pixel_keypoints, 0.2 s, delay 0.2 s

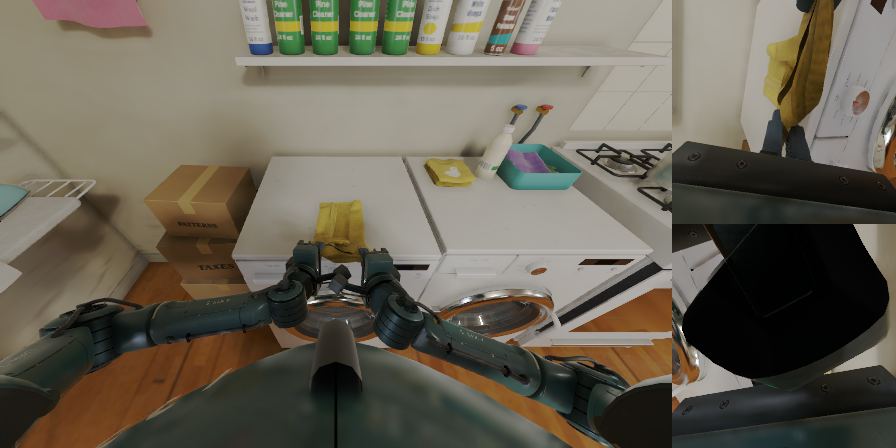R 66 73 534, -14 -36 92, 2 -93 -36, 4. L -43 62 572, 18 -35 92, 1 94 35, 6. Base. Head 0 45. Camera 1360, 0 -71 -71

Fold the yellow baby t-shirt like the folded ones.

R545554436527534457528524468 L466546447482536466481515473 B500500500
